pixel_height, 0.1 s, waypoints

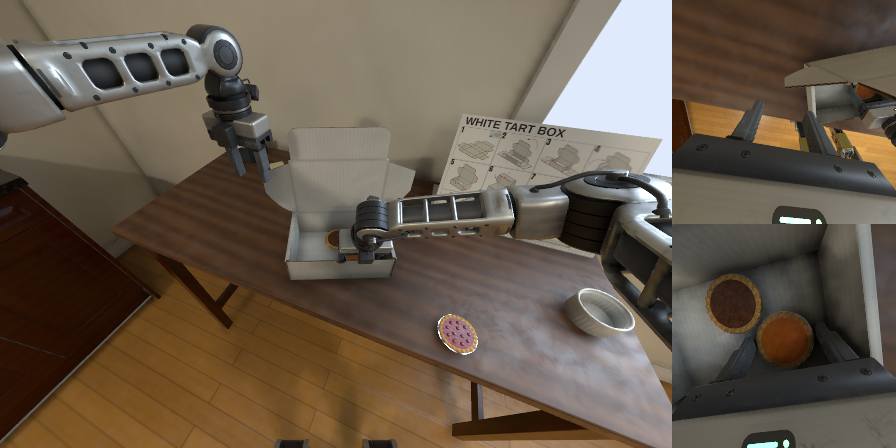R 62 474 350, -1 94 34, 100 0 3, 84. L -180 269 417, 0 100 0, 93 0 -38, 55. Base. Head 0 46. Camera 494, 0 72 70, 100 0 0

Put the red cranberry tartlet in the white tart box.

R360246051 L251172224500499500500 B500500500 E502499
